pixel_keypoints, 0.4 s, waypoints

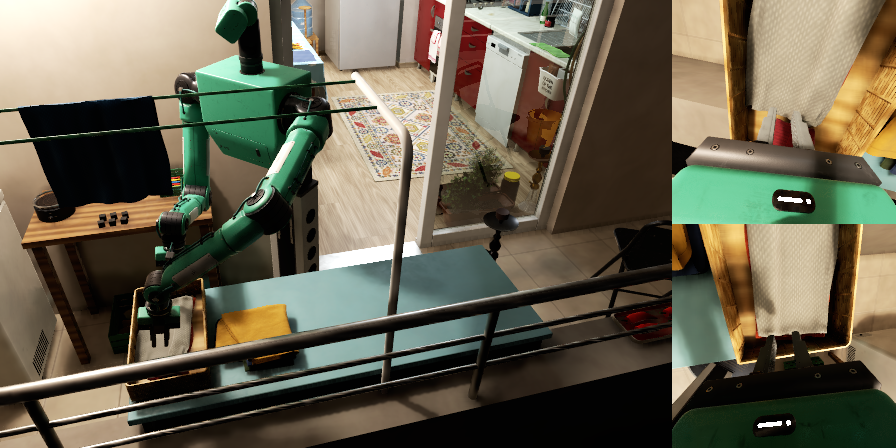R -521 186 1637, -11 90 42, -93 5 -35, 24. L -510 343 1473, -16 83 53, 96 1 29, 23. Base. Camera 2013, 1 -82 -58

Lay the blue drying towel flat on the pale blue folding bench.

R340516522349569501336572496 L380594532372648508358642509 B500500500
